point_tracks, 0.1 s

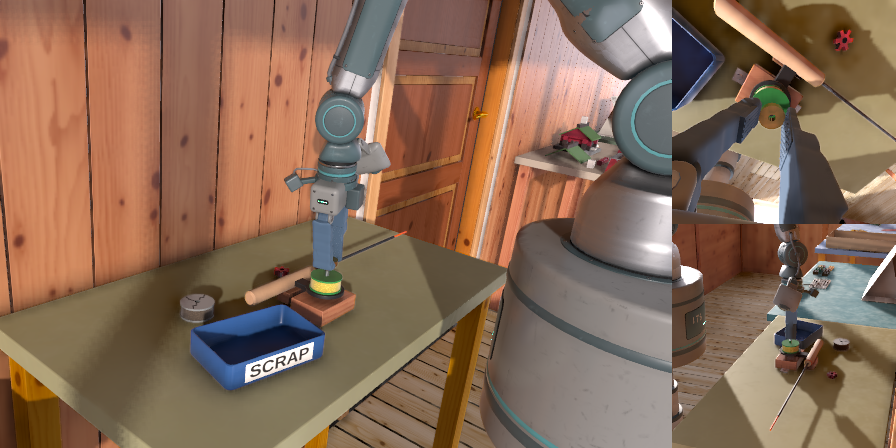R -7 53 970, -6 89 45, 34 -40 85, 30. Camera 466, 11 -94 -32
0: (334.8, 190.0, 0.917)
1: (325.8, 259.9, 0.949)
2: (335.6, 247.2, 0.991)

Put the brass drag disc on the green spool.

0: (334.4, 193.2, 0.918)
1: (326.0, 262.2, 0.953)
2: (334.7, 250.7, 0.991)
